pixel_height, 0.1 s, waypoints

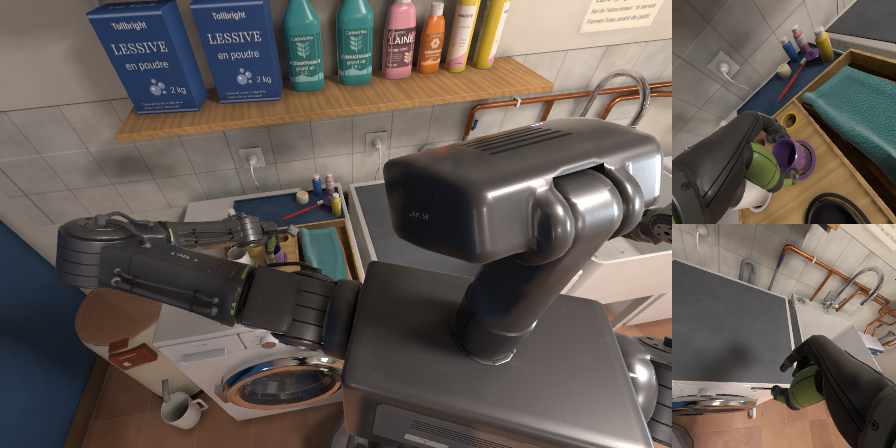R 526 575 471, -17 98 5, 25 -1 97, 13, tips 15 27 125, 15 67 126, 6 44 74, -9 40 66, -21 39 60. L -217 710 589, 1 100 0, 5 0 -100, 44, tips 15 -17 124, 24 -75 125, 7 -77 125, -10 -42 56, -22 -41 51. Base. Camera 788, -3 72 70, 100 5 0

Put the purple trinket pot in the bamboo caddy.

R574243213500500501499t500500500i500500500m500500500r500499499l501500499 L273250074500499500485t501484497i499508499m500509498r500500501l501501501 B500500500
